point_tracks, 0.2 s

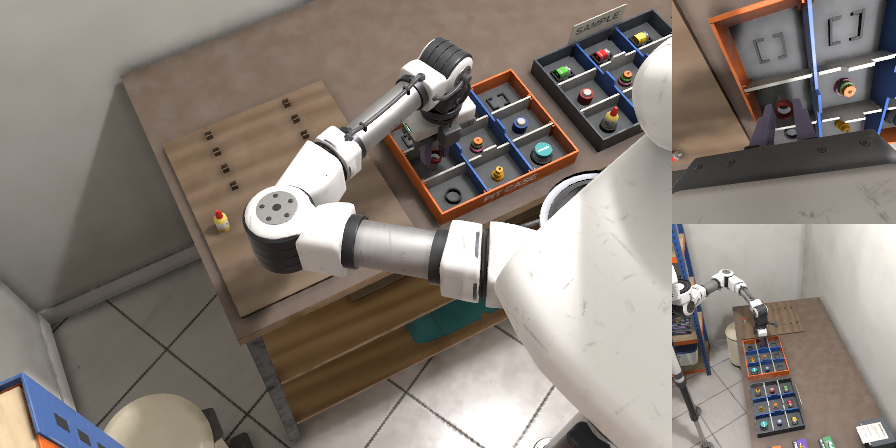R 172 -124 1255, 5 50 87, 90 -41 18, 25. Base. Camera 1085, -5 -50 -87
0: (438.5, 108.5, 1.151)
1: (422.4, 157.1, 1.251)
2: (444.8, 147.1, 1.259)
base: (0.000, 0.000, 0.000)

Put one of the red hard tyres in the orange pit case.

0: (438.5, 109.3, 1.153)
1: (428.5, 155.0, 1.255)
2: (438.5, 150.5, 1.259)
